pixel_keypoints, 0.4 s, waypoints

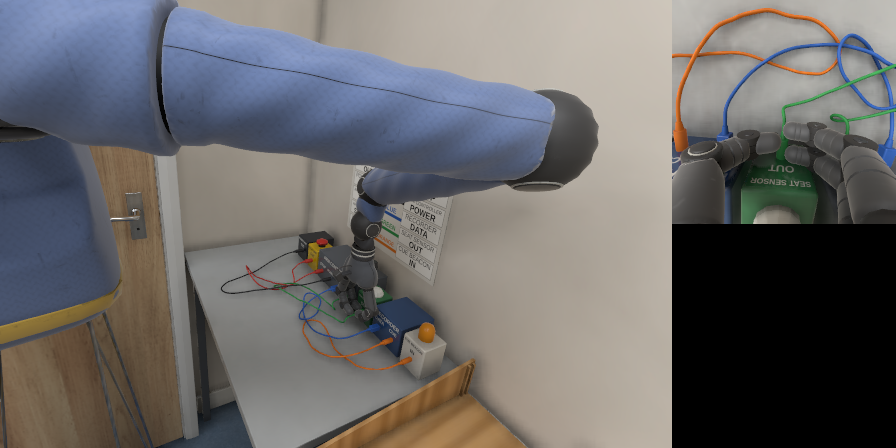R 53 245 953, -8 92 38, -53 -36 77, 3, tips 0 -15 159, 15 8 161, -15 12 161. Base. Camera 612, 9 -92 -37

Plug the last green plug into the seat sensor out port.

R523576499520635502517631496t500501498i500505498m500501498 B500500500
